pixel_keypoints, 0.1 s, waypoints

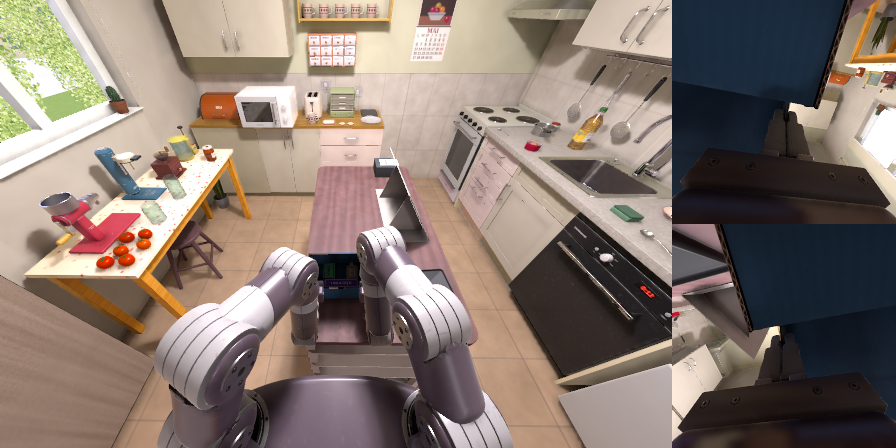R 123 153 779, 2 -63 78, -100 -3 1, 6. L -89 152 779, -2 -63 78, -100 3 -1, 6. Base. Camera 1647, 0 -72 -69

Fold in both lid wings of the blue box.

R538608497536564500532564500 L471610495472565498476564498 B500500501
